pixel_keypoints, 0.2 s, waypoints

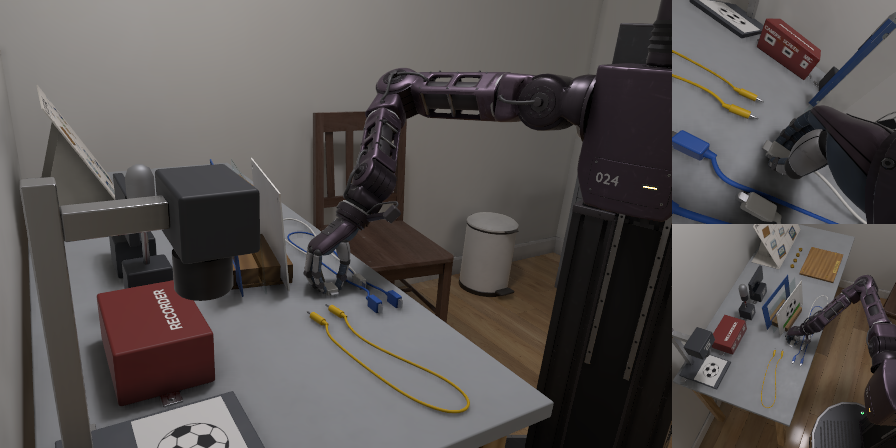R -10 108 953, 2 98 21, -91 11 -40, 17, tips 13 25 105, 18 54 105, 4 54 105, -10 49 102, -23 51 92. Base. Camera 445, 4 -94 -35

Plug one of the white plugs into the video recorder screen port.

R491492501499589497488592504t502522491i499488496m500493497r500500500l500500500
